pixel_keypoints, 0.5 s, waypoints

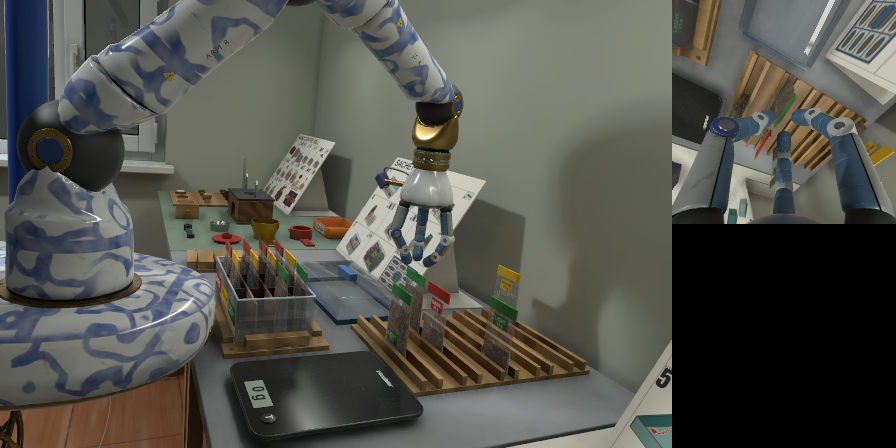R 139 54 859, -10 97 22, 93 1 36, 22, tips 0 -19 147, 17 9 146, -16 10 146. Base. Camera 367, 9 -97 -21

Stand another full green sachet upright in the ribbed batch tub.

R589474510567576509592575511t500500500i500500500m500500500
